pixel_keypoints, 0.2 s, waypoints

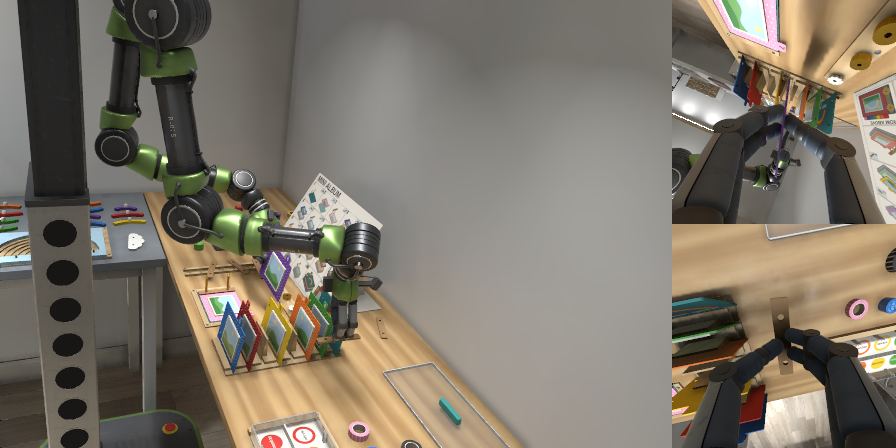R 8 237 1241, -8 95 29, 34 30 -89, 2, tips 0 -9 144, 12 10 146, -12 10 146. L -188 90 1520, 11 82 -56, 83 24 51, 0, tips 0 7 145, 12 -7 146, -12 -8 146. Base. Camera 1629, 12 -91 -39

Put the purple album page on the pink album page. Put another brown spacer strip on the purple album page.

R486550523481625515483629520t500508496i500494497m500494497 L423496507424550503419546503t500490495i500508496m500507496 B500500500
